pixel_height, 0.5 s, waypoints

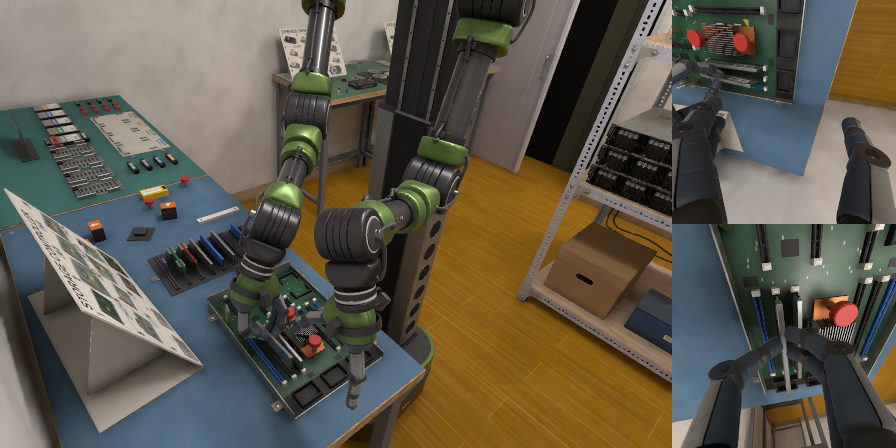R -90 647 550, 18 98 -2, 75 -13 64, 0, tips 0 -9 144, 12 7 146, -12 8 146. L 22 557 422, -27 96 11, 59 26 -77, 126, tips 0 75 145, 12 -74 146, -12 -74 146. Base. Camera 702, 4 57 82, 100 -7 0

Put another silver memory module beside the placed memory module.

R267336039501499499500t500524486i500479488m500479488 L324359145500500500499t500499500i500500500m500501500
